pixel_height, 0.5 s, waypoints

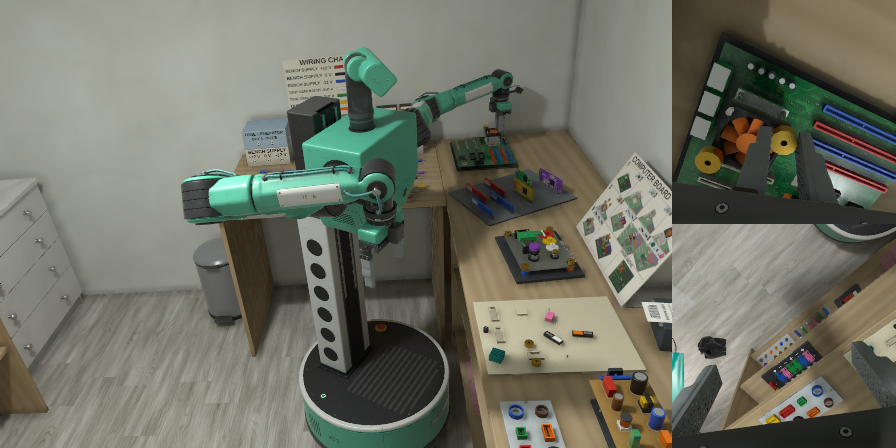R 26 726 1020, 0 100 0, 56 0 83, 110. L 595 978 2318, 0 100 0, 20 0 -98, 21. Base. Camera 1085, -6 51 86, 99 11 0

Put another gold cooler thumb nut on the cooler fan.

R384265359500500500500 L498127103500547500497 B500500500
